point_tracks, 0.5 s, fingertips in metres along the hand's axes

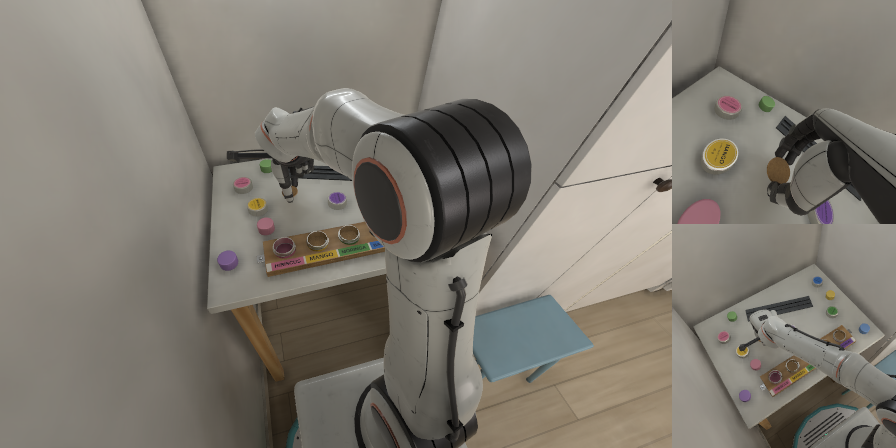R -136 -103 838, 0 66 75, -6 -75 66, 40, tips 21 36 177, 34 98 178, 9 97 177, -14 59 80, -31 59 73. Camera 622, 0 -67 -74
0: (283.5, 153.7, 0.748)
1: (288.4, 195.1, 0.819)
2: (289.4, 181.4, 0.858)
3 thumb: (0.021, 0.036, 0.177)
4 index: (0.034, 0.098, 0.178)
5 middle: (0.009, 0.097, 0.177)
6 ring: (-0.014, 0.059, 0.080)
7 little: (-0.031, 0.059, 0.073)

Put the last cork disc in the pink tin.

0: (277.3, 183.7, 0.666)
1: (284.6, 225.2, 0.739)
2: (283.9, 212.7, 0.770)
3 thumb: (0.022, 0.042, 0.176)
4 index: (0.033, 0.093, 0.177)
5 middle: (0.009, 0.094, 0.177)
6 ring: (-0.015, 0.060, 0.079)
7 little: (-0.030, 0.059, 0.073)
